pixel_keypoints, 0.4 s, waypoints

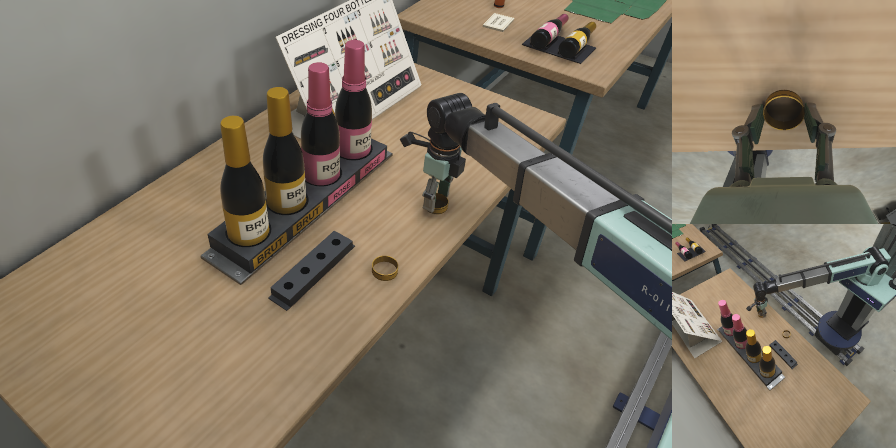R 228 -59 1323, 0 71 70, 62 -55 56, 52. Camera 911, 0 -71 -70

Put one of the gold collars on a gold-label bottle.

R606387490591463492607441490
